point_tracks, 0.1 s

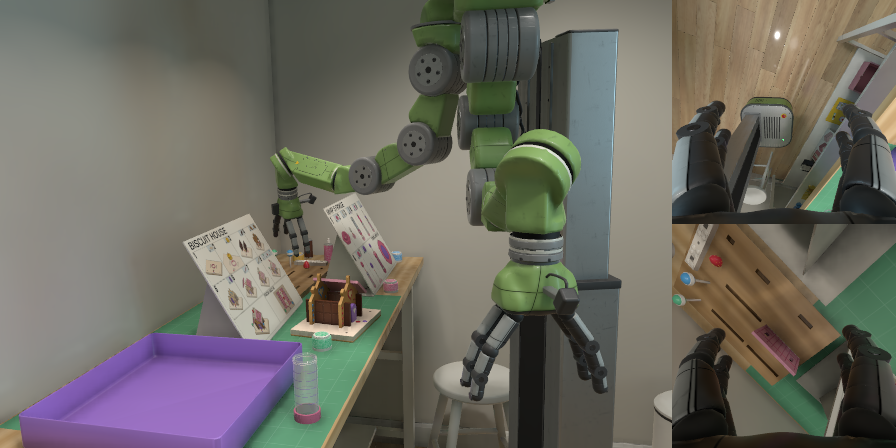R -138 52 1765, 3 90 44, 50 37 -79, 126, tips 18 -74 147, 18 74 147, -18 74 147, -18 -74 147. L 237 188 694, 3 99 16, -100 4 -5, 126, tips 18 74 147, 18 -74 147, -18 -74 147, -18 74 147. Base. Camera 496, -3 -99 -16
0: (287.6, 204.4, 1.712)
1: (280.1, 231.1, 1.822)
2: (300.7, 249.7, 1.707)
3: (0.018, -0.074, 0.147)
4: (0.018, 0.074, 0.147)
5: (-0.018, 0.074, 0.147)
6: (-0.018, -0.074, 0.147)
10: (533.7, 282.5, 0.674)
11: (471.8, 382.1, 0.690)
12: (590.3, 375.2, 0.697)
13: (0.018, 0.074, 0.147)
14: (0.018, -0.074, 0.147)
15: (-0.018, -0.074, 0.147)
16: (-0.018, 0.074, 0.147)
base: (0.000, 0.000, 0.000)

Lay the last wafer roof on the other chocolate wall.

0: (286.3, 206.2, 1.725)
1: (280.7, 233.2, 1.835)
2: (294.1, 252.3, 1.710)
4: (0.018, 0.073, 0.147)
5: (-0.018, 0.073, 0.147)
10: (533.5, 282.6, 0.674)
11: (471.7, 382.2, 0.690)
12: (590.2, 375.4, 0.697)
